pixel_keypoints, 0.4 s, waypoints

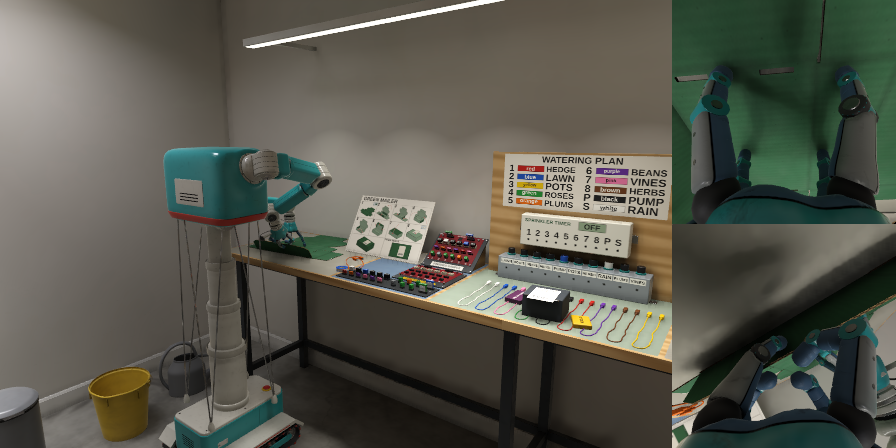R -254 103 2325, 19 71 68, 23 -70 67, 11, tips 0 -5 126, 20 0 91, 0 19 91, -20 0 91. L -237 111 2501, 2 98 20, -8 -19 98, 126, tips 0 72 123, 73 0 123, 0 -73 123, -73 0 123. Base. Camera 1454, -2 -98 -20

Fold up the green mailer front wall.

R448498521453527519454525515t500509495i500500500m500500500r500500500 L452501501454529500454539500t500498500i491500503m500501500r502500501
